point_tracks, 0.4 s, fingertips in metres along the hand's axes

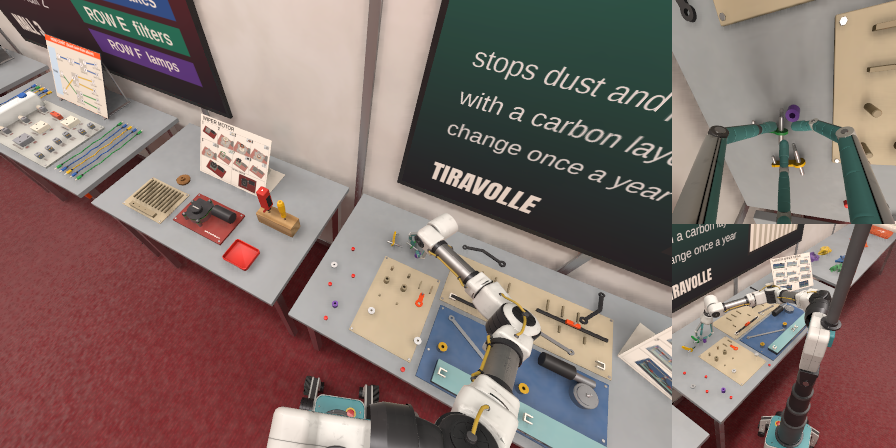R 351 99 1293, -4 30 95, -92 37 -15, 25, tips 0 -19 200, 17 10 199, -16 10 199. Base. Camera 1179, 0 -55 -83
0: (425.6, 238.9, 1.179)
1: (421.2, 244.0, 1.297)
2: (412.0, 248.0, 1.290)
3 thumb: (0.000, -0.019, 0.200)
4 index: (0.017, 0.010, 0.199)
5 middle: (-0.016, 0.010, 0.199)
base: (0.000, 0.000, 0.000)

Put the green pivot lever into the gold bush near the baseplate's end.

0: (423.2, 236.3, 1.188)
1: (418.8, 241.2, 1.306)
2: (409.7, 245.3, 1.299)
3 thumb: (0.000, -0.019, 0.199)
4 index: (0.016, 0.009, 0.199)
5 middle: (-0.016, 0.009, 0.199)
